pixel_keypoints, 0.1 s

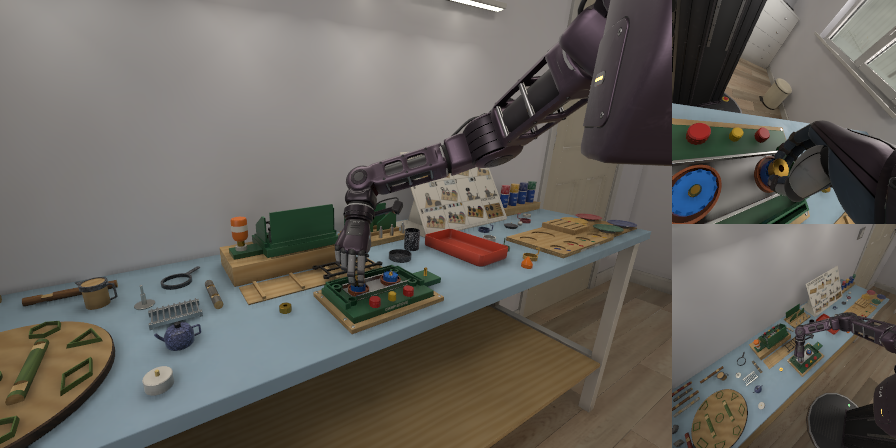R 47 109 666, 1 96 29, -27 28 -92, 17, tips 13 26 104, 20 55 105, 5 56 105, -8 33 53, -18 33 48. Base. Camera 355, -1 -96 -29

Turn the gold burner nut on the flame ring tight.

R523493500523574490521581510t501513496i499493499m500491497r500500498l501500498
